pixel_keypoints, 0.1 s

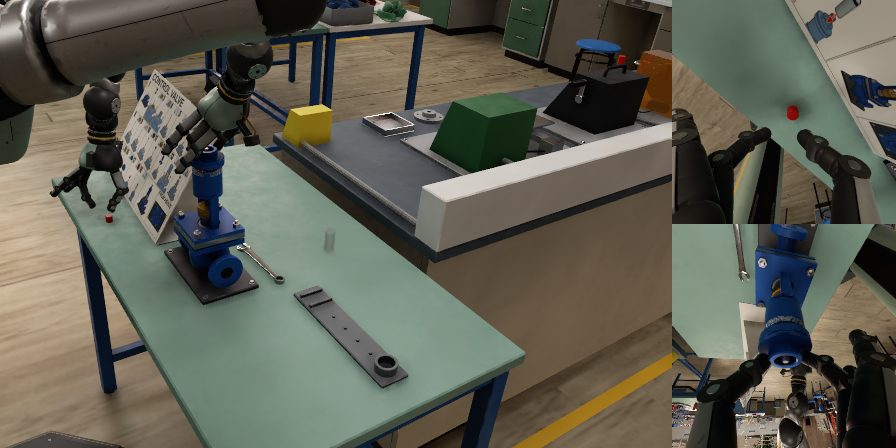R -242 -146 1196, -43 55 71, -66 34 -67, 33, tips 0 -24 144, 23 79 145, 0 27 146, -23 78 145. L -540 -48 1450, -14 92 36, 97 19 -11, 29, tips 0 24 145, 23 -100 131, 0 -22 146, -23 -103 129. Base. Camera 778, 7 -86 -50

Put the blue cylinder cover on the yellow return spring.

R392321502381383498364390506t500512496i500501500m500481494r500500500 L267393500277470500255465500t500501500i500497497m500500500r500501500 B500500500
